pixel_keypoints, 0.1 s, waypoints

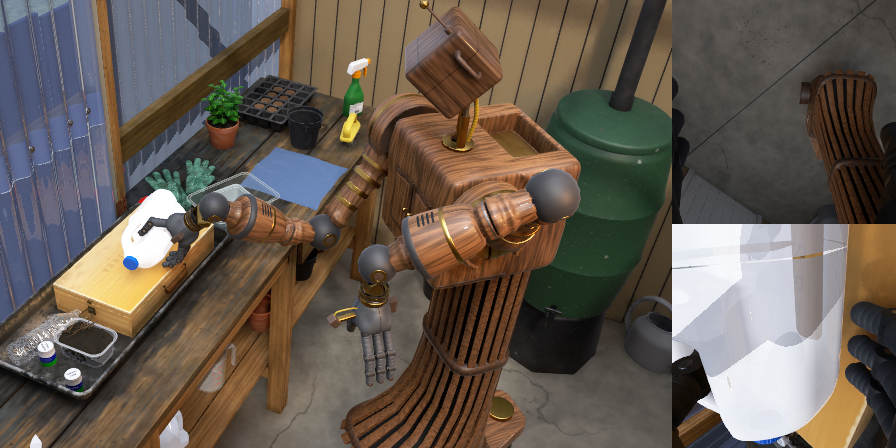R -478 56 2097, -74 42 53, 64 70 33, 84, tips 0 -52 145, 23 50 147, 0 50 147, -23 50 147. L 61 262 1626, -8 79 60, -38 -58 72, 126, tips 0 76 145, 23 -74 147, 0 -74 147, -23 -74 147. Camera 1504, 8 -79 -60

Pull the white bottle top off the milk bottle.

R348504502305510501334553502t500500500i500500500m500500500r500500500 L534624500
